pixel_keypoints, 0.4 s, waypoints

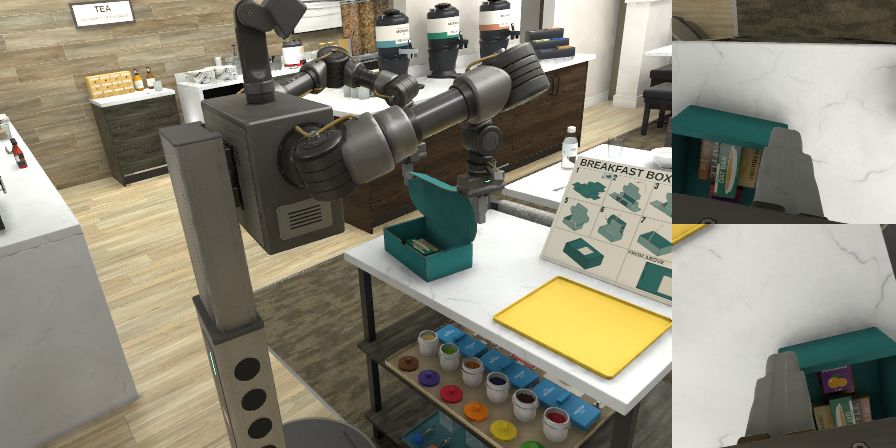R 368 -15 1269, 10 91 40, -91 25 -32, 0. L 228 -134 1570, 10 90 41, 91 -25 33, 0. Base. Camera 719, -10 -91 -41

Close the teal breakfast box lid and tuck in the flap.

R628421515631485515625488515 L568385478574440479566443477 B500500500
